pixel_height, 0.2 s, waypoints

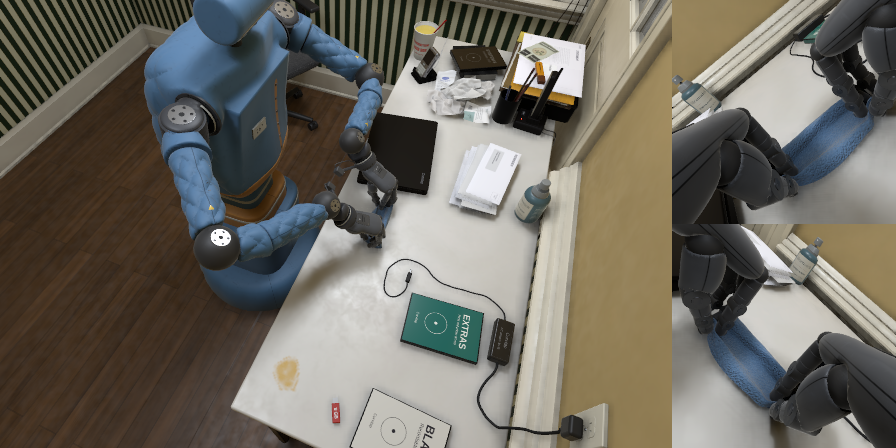R 94 1007 650, 8 99 6, 100 -8 -1, 0, tips 16 37 124, 24 51 125, 6 55 124, -13 47 121. L 135 1006 766, 5 99 -10, -87 9 48, 0, tips 16 -37 124, 24 -51 125, 6 -54 125, -13 -47 121. Camera 1025, 0 82 57, 100 0 0

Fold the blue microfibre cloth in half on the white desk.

R368235020500500500500t502519493i499488495m500495498r500500500 L380203020500500500500t504480493i499513495m500505498r500500500
